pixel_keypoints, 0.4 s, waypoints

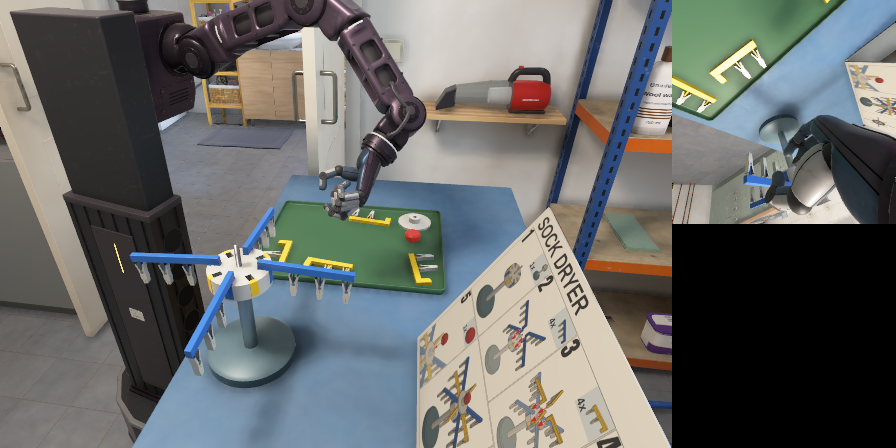R -27 -46 777, -97 25 -2, 25 97 -8, 12, tips 14 22 90, 14 57 92, 6 36 63, -8 34 55, -18 33 50. Base. Camera 556, -1 -86 -52

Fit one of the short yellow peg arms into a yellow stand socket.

R557462542499488605501507585t500499500i500500500m500500500r500500500l501500499 B500500500
